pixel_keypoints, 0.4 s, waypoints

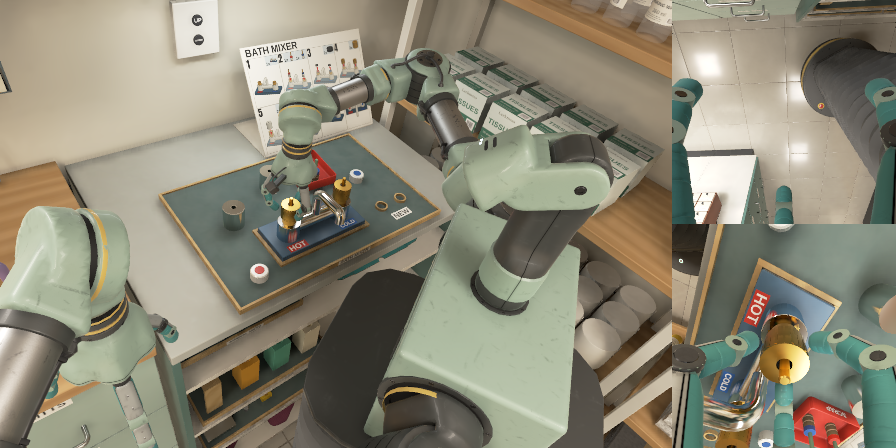R -101 -41 1019, -14 70 70, -55 -64 53, 50, tips 0 -33 147, 28 16 146, -29 16 146. L -251 193 541, -14 71 69, 42 -59 69, 142, tips 0 82 147, 71 -41 147, -71 -41 147. Base. Camera 818, 14 -71 -69

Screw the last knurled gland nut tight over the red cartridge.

R459408500465486501444457499t500500500i500500500m500500500 L268660500 B500500500
